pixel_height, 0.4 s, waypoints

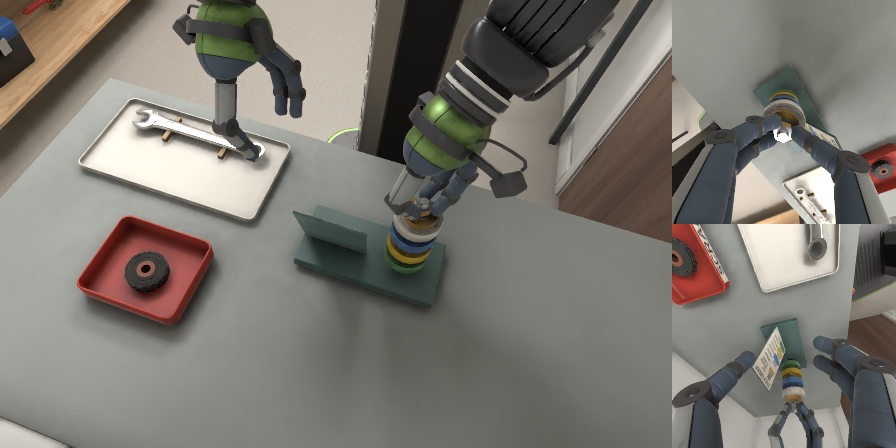R -58 411 391, 26 96 -14, 48 0 88, 63, tips 0 -41 146, 12 40 146, -12 39 146. L 124 432 300, 1 100 0, -83 1 -56, 11, tips 0 16 144, 12 -11 146, -12 -14 146. Base. Camera 596, 5 85 53, 100 -5 0

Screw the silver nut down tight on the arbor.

R268125185500500500501t500500500i500500500m500499500 L422202164500630501489t500494497i500503499m500505498 B500500500
